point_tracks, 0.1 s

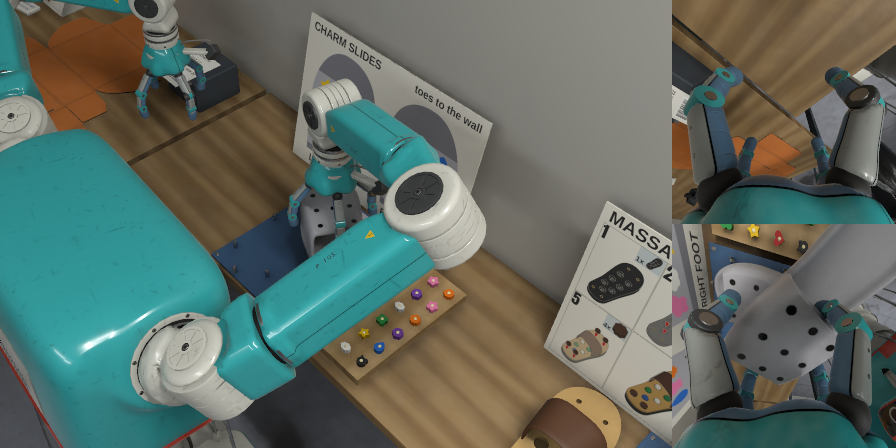R -4 -15 1270, 0 69 72, -98 14 -13, 112, tips 0 -63 123, 49 0 125, 0 63 123, -48 0 125. L -303 -234 1485, 0 69 73, 67 54 -51, 109, tips 0 61 123, 61 0 123, 0 -61 123, -61 0 123. Base. Camera 1075, -1 -69 -73
0: (332.0, 157.0, 1.183)
1: (372.9, 208.2, 1.278)
2: (291.2, 219.3, 1.261)
3: (0.000, -0.063, 0.123)
4: (0.049, 0.000, 0.125)
5: (0.000, 0.063, 0.123)
6: (-0.048, 0.000, 0.125)
10: (161.9, 42.7, 1.398)
11: (192.1, 113.8, 1.452)
12: (153.3, 82.1, 1.518)
13: (0.000, 0.061, 0.123)
14: (0.061, 0.000, 0.123)
15: (0.000, -0.061, 0.123)
16: (-0.061, 0.000, 0.123)
base: (0.000, 0.000, 0.000)

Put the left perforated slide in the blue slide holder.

0: (326.8, 148.8, 1.195)
1: (369.0, 204.1, 1.283)
2: (286.6, 206.1, 1.281)
4: (0.046, 0.000, 0.125)
5: (0.000, 0.062, 0.123)
6: (-0.046, 0.000, 0.125)
10: (161.9, 42.7, 1.398)
11: (192.0, 113.8, 1.452)
12: (153.3, 82.1, 1.518)
